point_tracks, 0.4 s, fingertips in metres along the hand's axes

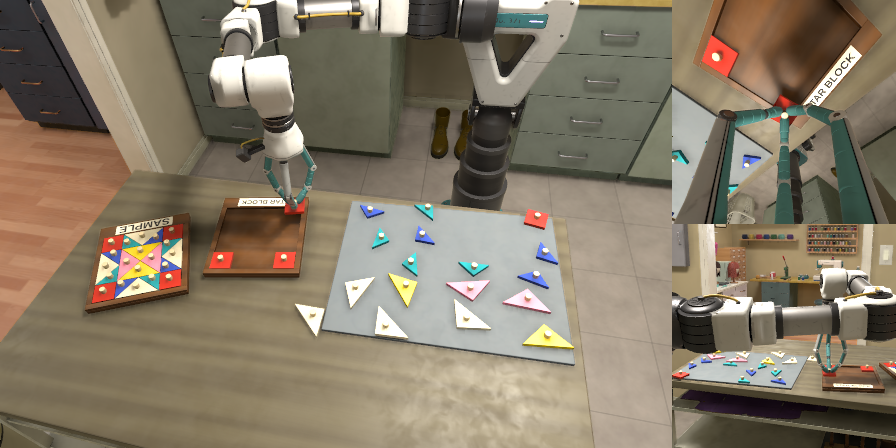R -91 -49 1005, 7 67 74, -3 -74 67, 7, tips 0 -9 199, 9 5 199, -8 6 199. Base. Camera 758, -7 -67 -73
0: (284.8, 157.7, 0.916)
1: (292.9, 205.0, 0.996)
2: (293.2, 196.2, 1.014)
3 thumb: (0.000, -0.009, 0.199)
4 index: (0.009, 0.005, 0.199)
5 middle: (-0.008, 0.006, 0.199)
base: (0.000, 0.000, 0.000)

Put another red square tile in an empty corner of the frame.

0: (278.6, 159.5, 0.921)
1: (287.0, 205.6, 1.002)
2: (287.6, 199.1, 1.016)
3 thumb: (0.000, -0.003, 0.197)
4 index: (-0.001, 0.000, 0.195)
5 middle: (0.000, 0.001, 0.196)
